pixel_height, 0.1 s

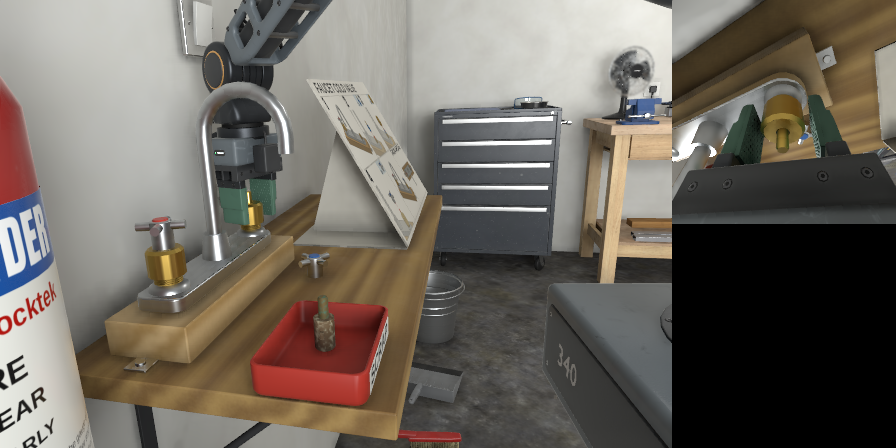R -128 151 657, -1 100 1, 52 0 86, 47. Base. Camera 240, -1 26 97, 100 4 0

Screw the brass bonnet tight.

R249209088501447499500 B500500500
